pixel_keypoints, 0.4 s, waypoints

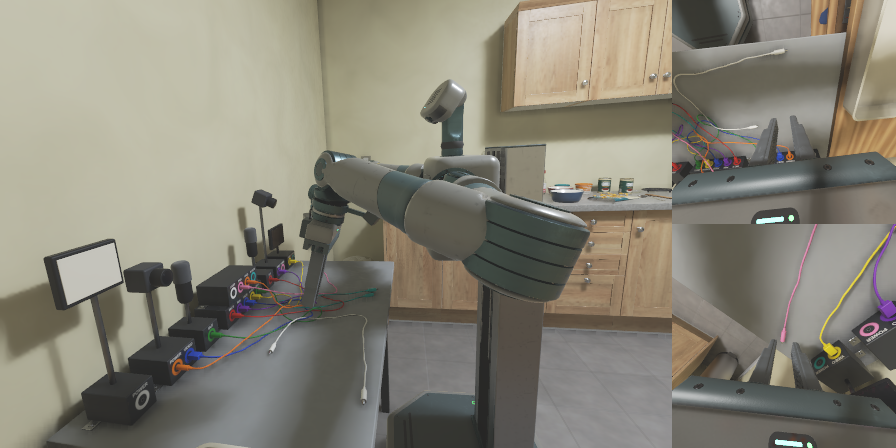R -84 101 1510, -3 90 44, -93 13 -33, 28. L -52 148 664, -21 95 24, -16 21 -96, 23. Base. Camera 1301, -6 -98 -20

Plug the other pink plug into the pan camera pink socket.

R481521525486553525476555526 L486525499 B500500500
